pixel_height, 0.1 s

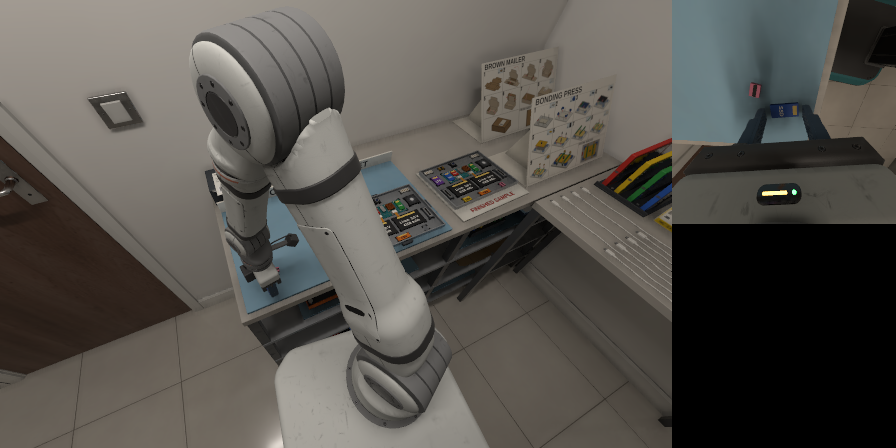R -179 666 327, 0 100 0, 55 0 -83, 52. Base. Head -17 52. Camera 697, 0 78 62, 100 0 0

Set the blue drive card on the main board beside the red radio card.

R268283025
